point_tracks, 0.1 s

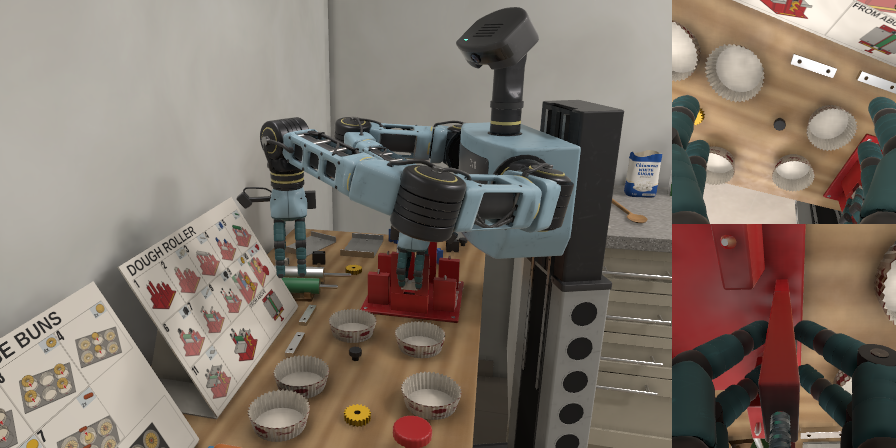R 169 125 1272, -3 94 33, -28 31 -91, 14, tips 19 -15 131, 19 15 131, -19 16 131, -19 -16 131. L -83 60 1054, 2 95 32, -7 -32 95, 112, tips 19 66 131, 19 -66 131, -19 -66 131, -19 66 131. Base. Camera 612, -2 -95 -32
0: (414.3, 228.1, 1.233)
1: (411.6, 275.5, 1.288)
2: (409.3, 281.5, 1.257)
3: (0.019, -0.015, 0.131)
4: (0.019, 0.015, 0.131)
5: (-0.019, 0.016, 0.131)
6: (-0.019, -0.016, 0.131)
10: (287.2, 192.8, 1.016)
11: (290.4, 242.7, 1.116)
12: (290.3, 269.0, 0.992)
13: (0.019, 0.066, 0.131)
14: (0.019, -0.066, 0.131)
15: (-0.019, -0.066, 0.131)
16: (-0.019, 0.066, 0.131)
base: (0.000, 0.000, 0.000)

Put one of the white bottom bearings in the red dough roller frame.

0: (414.2, 228.6, 1.234)
1: (411.6, 275.8, 1.290)
2: (409.1, 282.2, 1.256)
3: (0.019, -0.017, 0.131)
4: (0.019, 0.017, 0.131)
5: (-0.019, 0.018, 0.131)
6: (-0.019, -0.018, 0.131)
10: (286.6, 183.4, 1.010)
11: (289.8, 234.4, 1.111)
12: (289.6, 259.8, 0.986)
